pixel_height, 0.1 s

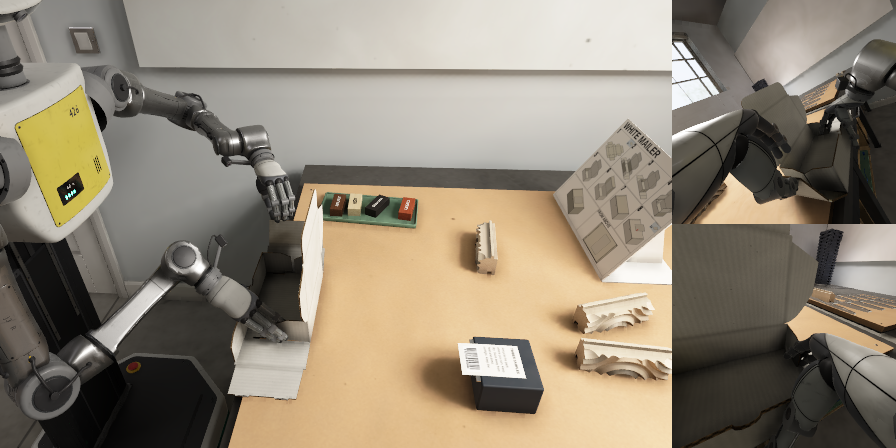R -172 788 784, 42 86 30, 67 -7 -74, 104, tips 8 -20 128, 27 116 132, 5 129 128, -7 120 128. L -165 663 1013, 17 88 -45, -46 47 75, 37, tips 14 -24 134, 25 -77 136, 6 -78 135, -11 -79 131. Base. Camera 805, -1 56 83, 100 2 0

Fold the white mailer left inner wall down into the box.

R267317009504499503500t500500500i498502499m501491503r496494503 L276215141500500500499t500500500m500500501 B500500500
